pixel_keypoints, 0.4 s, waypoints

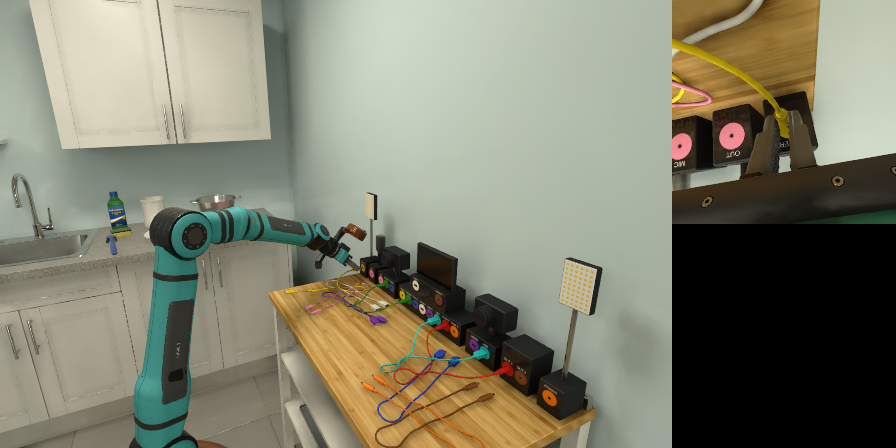R 78 173 1490, 68 56 47, -42 -24 88, 11. Camera 1482, -3 -96 -27

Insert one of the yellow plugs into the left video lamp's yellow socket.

R502538505523562509521560501
